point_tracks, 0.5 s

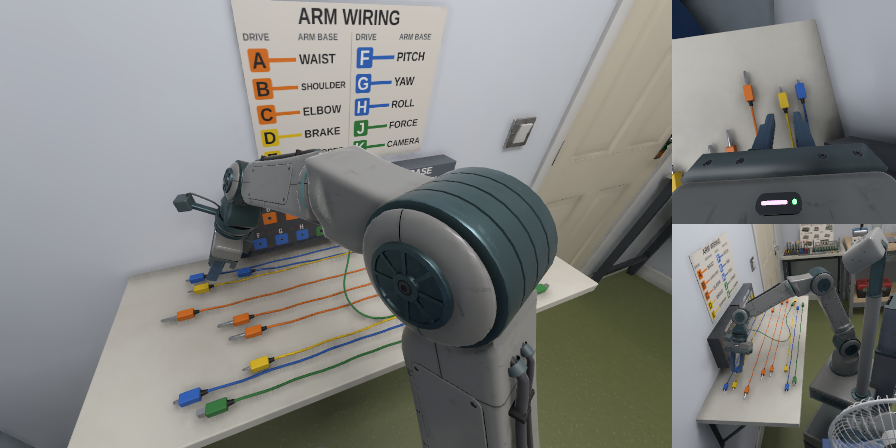R -255 93 552, -50 71 49, -21 -65 73, 26. Base. Head 6 36. Camera 463, 0 -81 -58
0: (230.8, 227.3, 0.492)
1: (211.7, 276.3, 0.535)
2: (214.5, 259.3, 0.568)
base: (0.000, 0.000, 0.000)
head: (0.107, 0.622)

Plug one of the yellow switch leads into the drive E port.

0: (220.6, 235.8, 0.501)
1: (202.4, 284.0, 0.542)
2: (204.5, 266.8, 0.575)
base: (0.000, 0.000, -0.001)
